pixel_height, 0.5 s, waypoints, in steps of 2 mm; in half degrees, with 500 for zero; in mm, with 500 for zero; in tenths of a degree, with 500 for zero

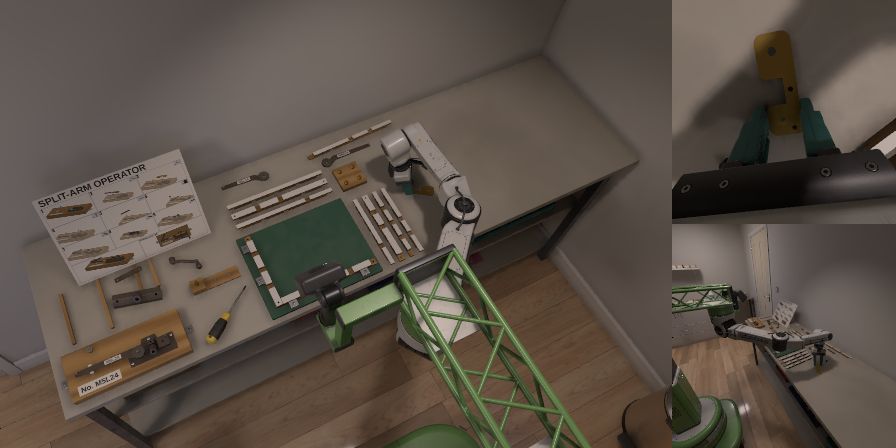R 304 1594 1083, 34 94 -4, -11 0 -99, 36. Base. Camera 2460, 3 86 50, 100 -4 0

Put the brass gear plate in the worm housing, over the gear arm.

R407175471500486500464 B500500500
